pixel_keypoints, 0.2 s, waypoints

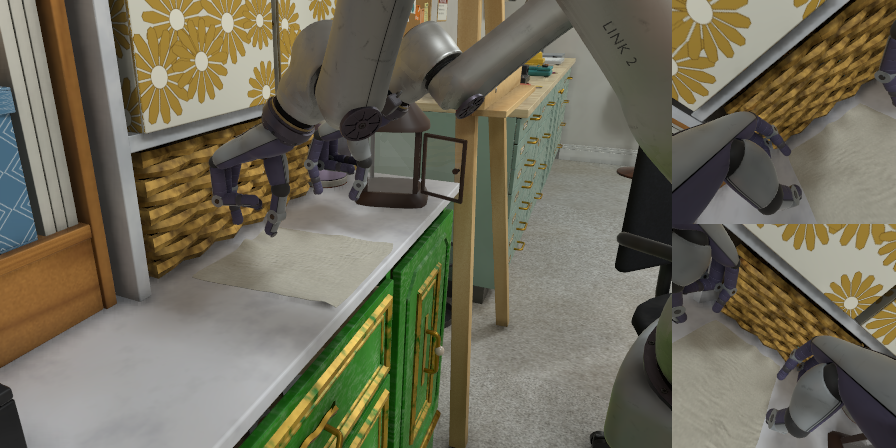R 2 -59 867, -7 91 40, -90 -23 37, 21, tips 17 21 137, 25 81 138, 5 36 98, -11 31 88. L -115 -4 730, -4 92 38, 90 20 -39, 21, tips 16 -21 137, 25 -81 138, 5 -36 99, -11 -30 88. Camera 1135, -1 -93 -36

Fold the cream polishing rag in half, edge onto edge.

R505336501t500500500i500500500m500500500r500500500 L414366500427498502404490499t501500500i500500500m500499500r500500500
